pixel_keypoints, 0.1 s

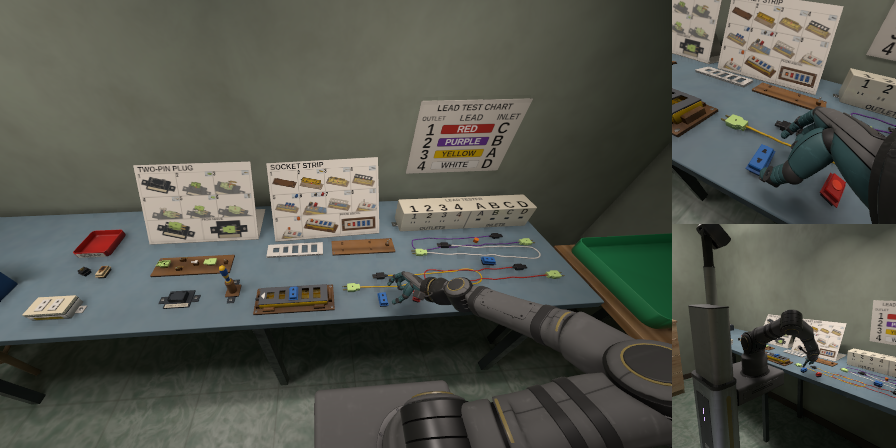R 173 207 761, -58 62 53, -6 -68 73, 33, tips 13 8 105, 13 70 106, 5 36 62. Base. Camera 724, 0 -73 -68

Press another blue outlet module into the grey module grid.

R584570504556614499552587508t500500500i500500500m500500500 B500500500
